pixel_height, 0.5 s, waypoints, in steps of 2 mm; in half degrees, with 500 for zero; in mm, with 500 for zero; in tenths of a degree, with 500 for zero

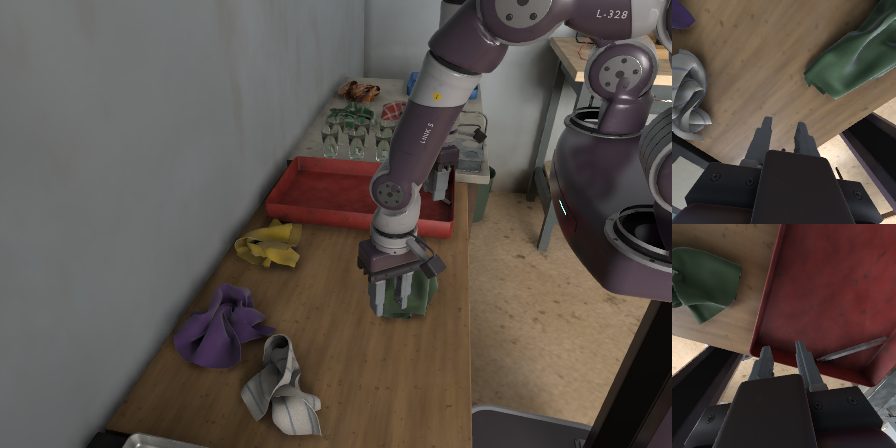R 221 538 963, -1 100 1, -29 -1 96, 34. L 79 536 583, -1 100 0, 92 0 39, 34. Base. Camera 1419, -1 55 84, 100 2 0

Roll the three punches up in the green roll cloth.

R435214433500431499497 L409290435500541500497 B500500500
